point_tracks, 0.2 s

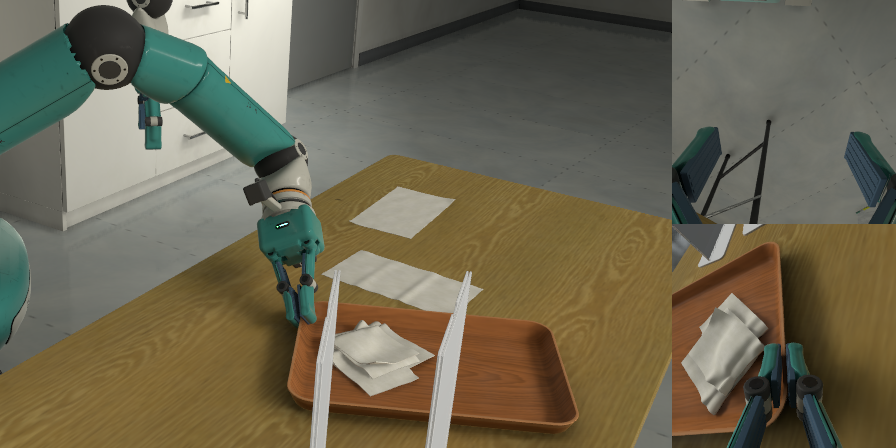R -42 103 1103, 13 81 -57, -93 31 21, 4. L -306 -140 1526, -8 92 38, -28 -39 88, 96. Camera 1280, 7 -92 -38
0: (288.8, 228.1, 1.172)
1: (308.8, 307.3, 1.100)
2: (290.3, 313.1, 1.105)
10: (148.6, 65.7, 1.481)
11: (145.0, 127.3, 1.577)
12: (152.5, 149.1, 1.476)

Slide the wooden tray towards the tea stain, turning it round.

0: (272.5, 222.6, 1.183)
1: (283.1, 301.9, 1.111)
2: (267.9, 306.1, 1.116)
10: (148.5, 65.7, 1.481)
11: (145.0, 127.3, 1.577)
12: (152.5, 149.1, 1.476)
